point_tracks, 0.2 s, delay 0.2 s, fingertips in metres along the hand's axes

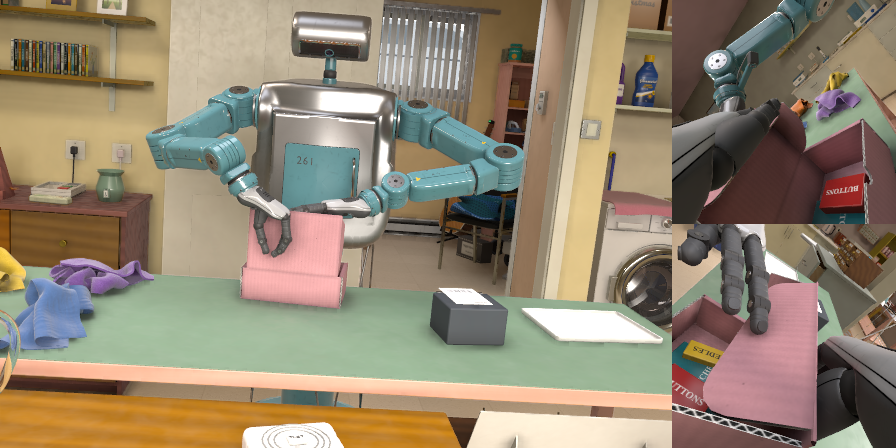R -139 53 1509, -5 96 27, 96 13 -27, 8, tips 15 35 124, 21 59 126, 4 59 125. L -43 40 1614, -49 87 -5, 76 45 46, 28, tips 55 -104 74, 26 -143 97, 4 -149 107. Base. Camera 460, 8 -98 -18
0: (271.8, 193.3, 1.477)
1: (264.1, 246.9, 1.513)
2: (276.5, 248.7, 1.505)
3 thumb: (0.015, 0.035, 0.124)
4 index: (0.021, 0.059, 0.126)
5 middle: (0.004, 0.059, 0.125)
10: (341.9, 195.1, 1.619)
11: (324.4, 245.2, 1.625)
12: (308.3, 236.1, 1.603)
13 thumb: (0.055, -0.104, 0.074)
14 index: (0.026, -0.143, 0.097)
15 middle: (0.004, -0.149, 0.107)
base: (0.000, 0.000, 0.000)

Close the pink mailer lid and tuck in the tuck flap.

0: (285.5, 176.4, 1.492)
1: (275.8, 230.9, 1.518)
2: (288.1, 232.7, 1.510)
4 index: (0.021, 0.058, 0.126)
5 middle: (0.004, 0.059, 0.126)
10: (342.8, 191.0, 1.627)
11: (326.5, 241.1, 1.636)
12: (310.3, 232.6, 1.615)
13 thumb: (0.056, -0.104, 0.074)
15 middle: (0.002, -0.149, 0.107)
